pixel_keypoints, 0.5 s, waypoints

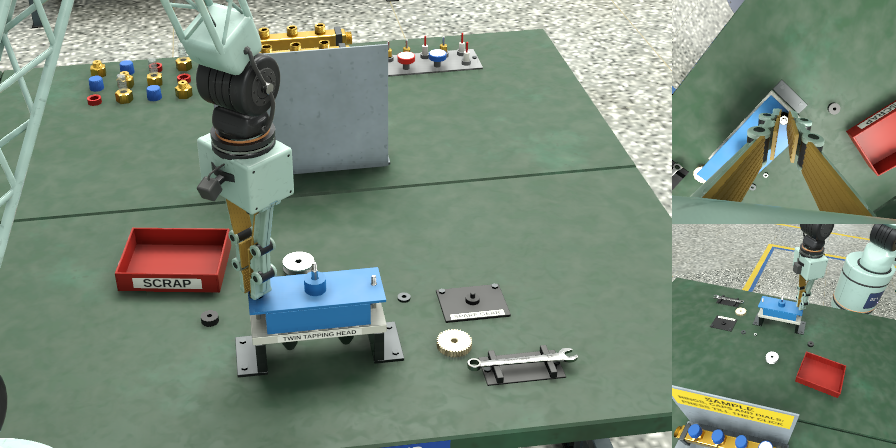R -123 84 1621, 2 82 57, -68 -40 61, 12. Base. Camera 1137, -3 -82 -57

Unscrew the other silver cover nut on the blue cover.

R413485500428591498409573502 B500500500
